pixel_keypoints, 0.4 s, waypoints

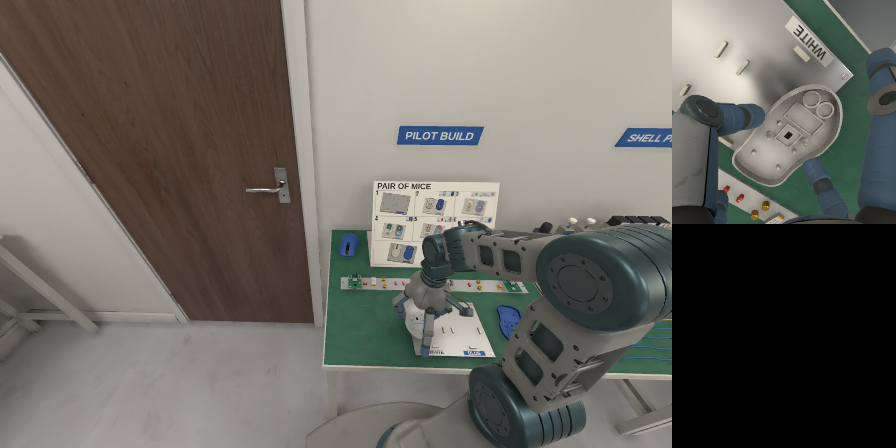R 230 253 714, -1 76 65, -100 -6 6, 59, tips 0 -38 157, 103 0 153, 0 41 158, -103 0 153. Base. Camera 708, 0 -76 -64

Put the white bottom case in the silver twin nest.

R606600511606639509582635511t500505499i500500500m500490497r500500500 B500500500
